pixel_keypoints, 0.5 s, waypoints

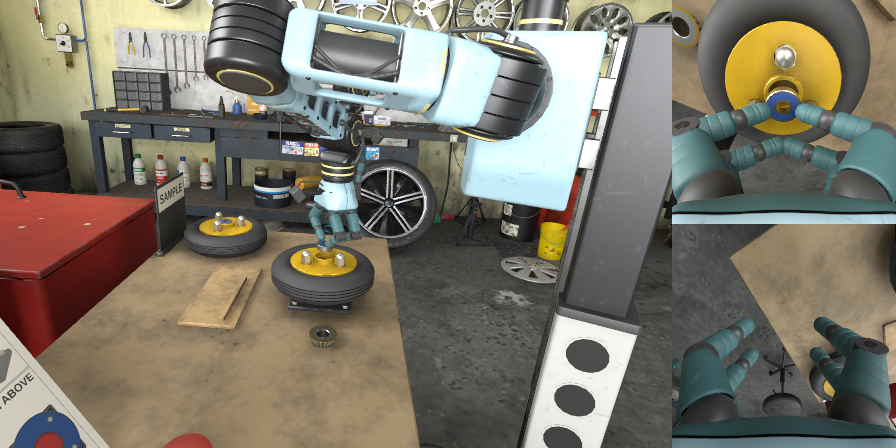R 24 -109 1073, -6 94 33, -49 26 -83, 58, tips 18 -37 131, 19 37 131, -19 37 131, -19 -37 131. L -5 43 834, -5 94 34, -46 -33 83, 19, tips 19 17 109, 19 -19 109, -19 -6 108, -19 5 108. Base. Camera 426, 5 -94 -34

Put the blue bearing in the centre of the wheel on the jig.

R511360499516428503500438497t500499500i500500500m500500500r500499500 L499459508493542501499550516t500493496i500511494m500507495r500493495 B500500500
